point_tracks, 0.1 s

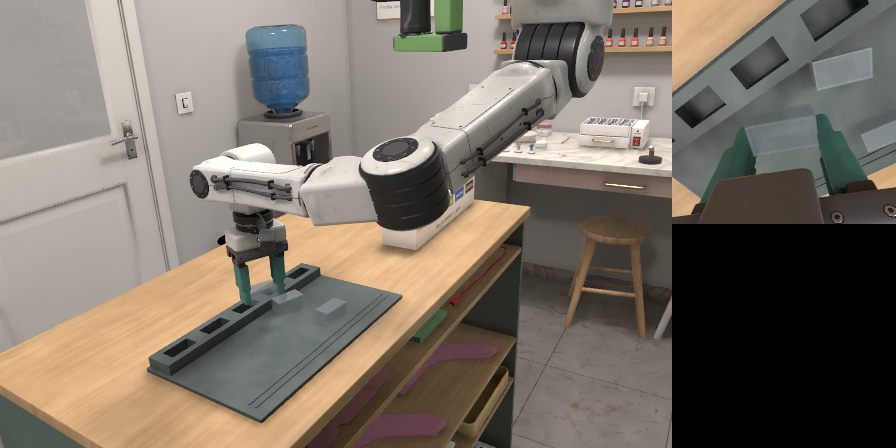R -131 119 1003, 6 94 35, 85 -23 48, 54. Base. Camera 531, -6 -94 -35
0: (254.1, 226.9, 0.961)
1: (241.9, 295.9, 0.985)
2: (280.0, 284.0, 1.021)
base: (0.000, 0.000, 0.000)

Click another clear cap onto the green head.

0: (260.2, 196.0, 0.961)
1: (250.6, 265.1, 0.988)
2: (283.7, 255.6, 1.018)
